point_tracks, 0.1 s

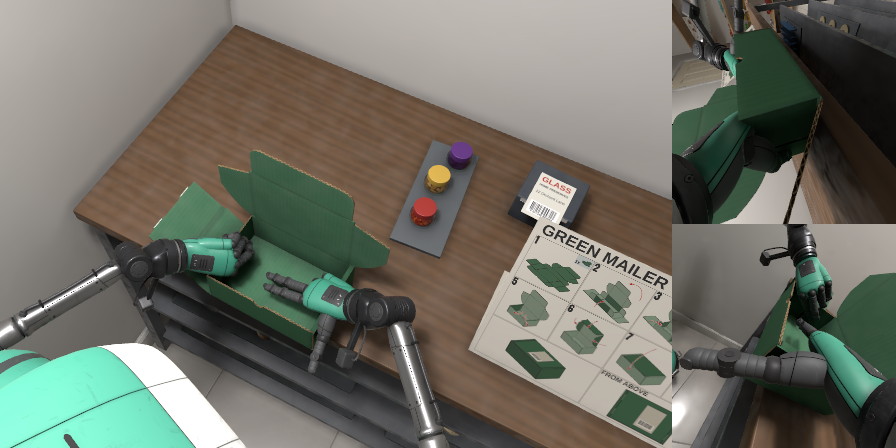R -45 175 1201, -21 42 88, -82 -57 7, 96, tips 114 -7 63, 27 146 94, 4 156 99, -9 34 97, -19 34 91. L -186 38 1232, 35 -40 85, -90 -38 19, 0, tips 12 -39 124, 25 -50 126, 7 -51 124, -10 -43 56, -22 -41 51. Base. Camera 1124, 5 -52 -85
0: (323.4, 295.3, 1.095)
1: (336.3, 333.5, 1.196)
2: (286.0, 298.1, 1.205)
3: (0.114, -0.007, 0.063)
4: (0.027, 0.146, 0.094)
5: (0.004, 0.156, 0.099)
6: (-0.009, 0.034, 0.097)
7: (-0.019, 0.034, 0.091)
10: (206.6, 271.2, 1.130)
11: (234.3, 240.6, 1.234)
12: (243.4, 244.6, 1.230)
13: (0.012, -0.039, 0.124)
14: (0.025, -0.050, 0.126)
15: (0.007, -0.051, 0.124)
16: (-0.010, -0.043, 0.056)
17: (-0.022, -0.041, 0.051)
base: (0.000, 0.000, 0.000)

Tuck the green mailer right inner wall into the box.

0: (326.9, 297.7, 1.113)
1: (340.2, 337.2, 1.211)
2: (292.1, 300.3, 1.226)
3: (0.112, -0.005, 0.067)
5: (0.004, 0.157, 0.098)
6: (-0.007, 0.023, 0.084)
7: (-0.016, 0.030, 0.085)
10: (206.7, 274.8, 1.142)
11: (234.4, 242.6, 1.244)
12: (243.3, 246.6, 1.240)
13: (0.019, -0.067, 0.110)
14: (0.019, -0.034, 0.118)
15: (0.005, -0.041, 0.118)
16: (-0.011, -0.043, 0.056)
base: (0.000, 0.000, 0.001)
